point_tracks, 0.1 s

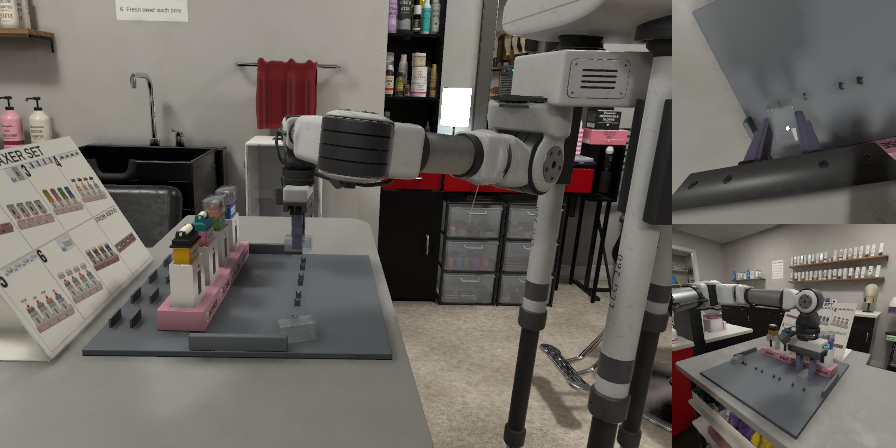R -79 34 1075, -3 96 27, -7 26 -96, 31. Base. Camera 379, 2 -96 -26
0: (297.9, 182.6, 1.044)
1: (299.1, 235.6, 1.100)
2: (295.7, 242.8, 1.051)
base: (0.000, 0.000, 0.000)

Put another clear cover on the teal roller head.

0: (288.3, 165.2, 1.015)
1: (288.2, 221.4, 1.065)
2: (288.5, 226.5, 1.027)
